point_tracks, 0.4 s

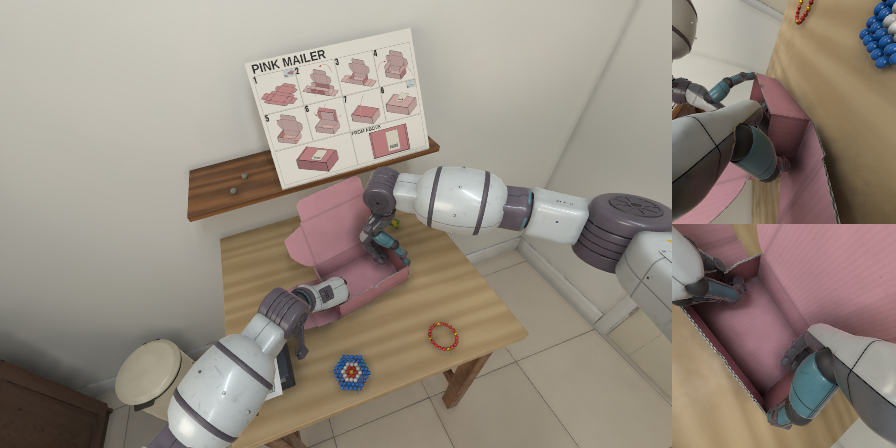R 161 101 882, 57 74 35, -55 3 83, 73, tips 20 6 152, 30 99 155, 7 100 154. L -28 197 864, -15 16 97, -91 37 -20, 0, tips 17 -48 152, 25 -65 154, 6 -65 154. Base. Camera 1551, -11 -69 -71
0: (368.3, 227.4, 0.840)
1: (401.9, 258.8, 0.843)
2: (379.6, 256.7, 0.920)
3: (0.020, 0.006, 0.152)
4: (0.030, 0.099, 0.155)
5: (0.007, 0.100, 0.154)
10: (331.0, 294.6, 0.747)
11: (322.0, 293.2, 0.861)
12: (328.4, 290.3, 0.866)
13: (0.017, -0.048, 0.152)
14: (0.025, -0.065, 0.154)
15: (0.006, -0.065, 0.154)
base: (0.000, 0.000, 0.000)

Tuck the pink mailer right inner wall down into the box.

0: (371.6, 233.2, 0.856)
1: (400.8, 264.1, 0.875)
2: (381.2, 260.0, 0.940)
3: (0.021, 0.019, 0.153)
5: (0.006, 0.102, 0.154)
10: (330.4, 298.4, 0.767)
11: (321.5, 298.0, 0.881)
12: (327.8, 295.2, 0.885)
13: (0.025, -0.073, 0.142)
14: (0.028, -0.046, 0.146)
15: (0.006, -0.058, 0.150)
